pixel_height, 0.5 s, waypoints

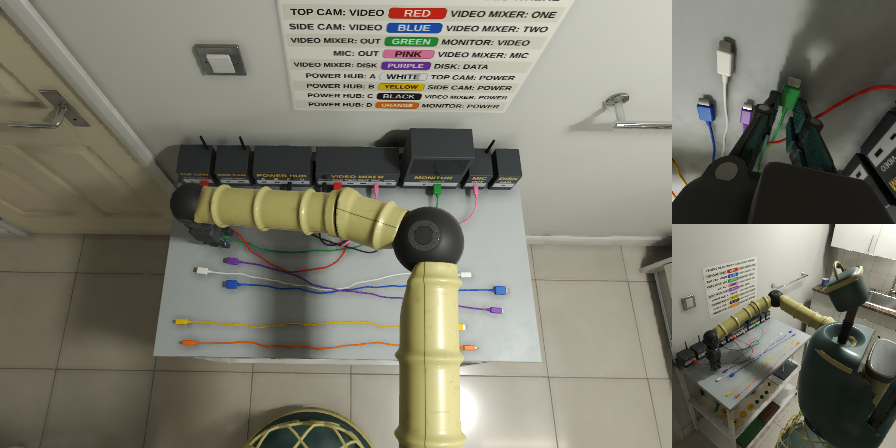R -292 1081 345, 0 100 1, 13 -1 99, 20. Base. Camera 1119, 0 94 33, 100 0 0

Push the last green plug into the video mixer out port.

R245250089500528500480 B500500501
